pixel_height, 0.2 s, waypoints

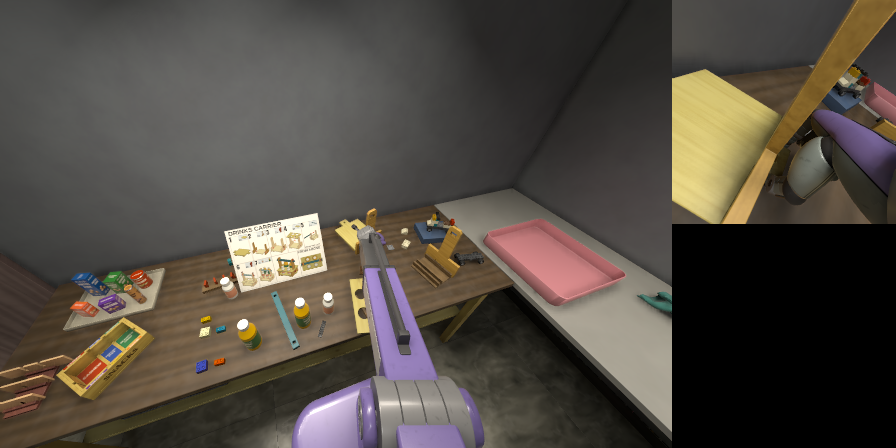R 185 867 783, -13 98 17, 80 0 60, 20, tips 17 18 122, 17 73 123, 7 32 71, -8 28 65, -17 31 56. Base. Camera 897, 0 67 74, 100 0 0

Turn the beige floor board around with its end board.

R373244031501487500485t501536487i503463488m500500500r500500499l501500500 B500500500
